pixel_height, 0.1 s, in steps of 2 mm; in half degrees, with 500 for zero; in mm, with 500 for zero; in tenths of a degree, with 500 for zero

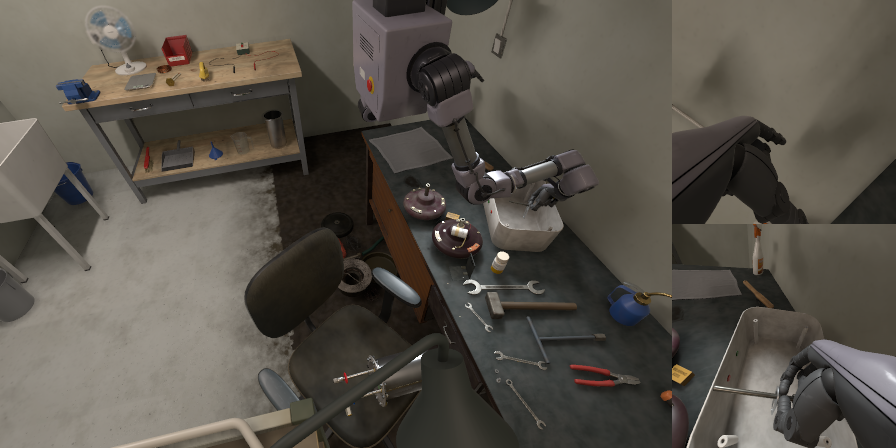R 661 895 881, -41 91 -5, 45 25 86, 0, tips 15 37 108, 21 51 110, 5 44 67, -12 42 60, -27 39 55. L 555 708 1483, 40 86 31, -89 45 -9, 71, tips 15 12 123, 26 -105 125, 5 -44 74, -11 -40 66, -27 -38 59. Base. Camera 1818, -4 73 68, 100 6 0

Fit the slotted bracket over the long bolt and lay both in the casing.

R529207461500500500500t501503498i500496498m500500500r500500500l500500500 L468084555500500500500t500500501i500500500m500500500r500500500l500500500 B500500500
